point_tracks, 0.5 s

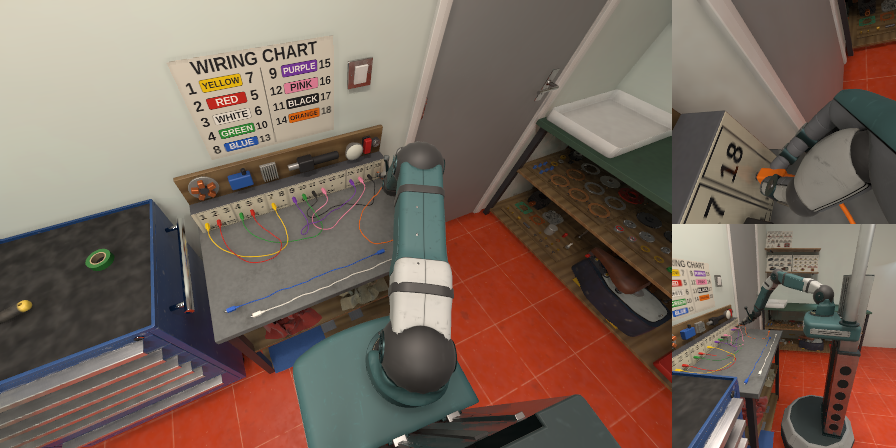R 183 -206 1125, -52 -27 81, 85 -6 53, 0, tips 15 38 123, 16 58 125, 7 45 63. Base. Camera 828, 0 -60 -80
0: (399.4, 177.4, 1.028)
1: (377.1, 173.5, 1.120)
2: (380.7, 173.7, 1.130)
3: (0.015, 0.038, 0.123)
4: (0.016, 0.058, 0.125)
5: (0.007, 0.045, 0.063)
base: (0.000, 0.000, 0.000)

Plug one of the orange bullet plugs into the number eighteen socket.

0: (396.4, 174.5, 1.037)
1: (374.2, 171.0, 1.128)
2: (377.8, 171.2, 1.139)
3: (0.019, 0.066, 0.110)
4: (0.022, 0.028, 0.110)
